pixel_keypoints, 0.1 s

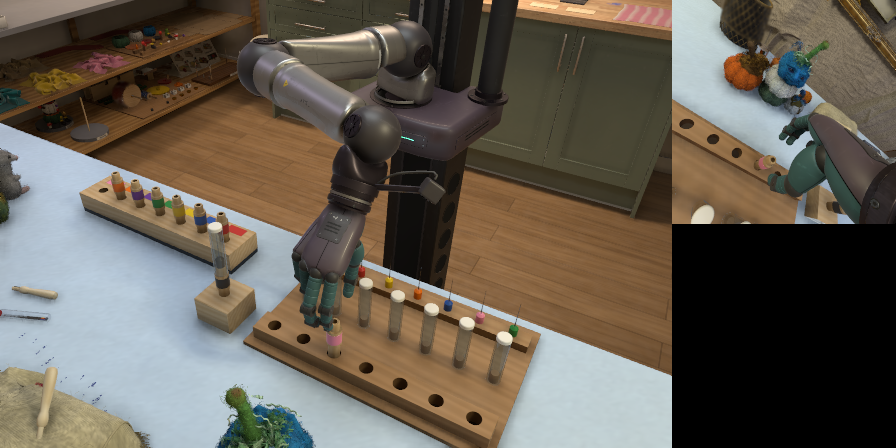R 0 111 761, -1 81 58, -51 50 -70, 55, tips 15 12 124, 24 81 125, 6 82 126, -10 40 66, -21 39 59. Base. Camera 666, 1 -81 -58

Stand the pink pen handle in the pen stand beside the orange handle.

R500518504513596506483648502t500500500i500501500m500500500l500500500 B500500500
